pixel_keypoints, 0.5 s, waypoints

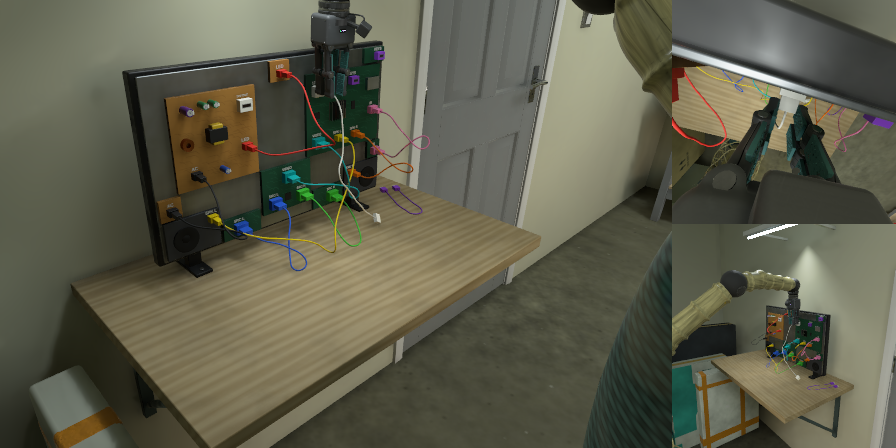R -11 -296 1114, -4 87 49, 73 -30 61, 22. Camera 589, 1 -89 -45

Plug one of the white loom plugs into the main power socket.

R498208498491296505498294493
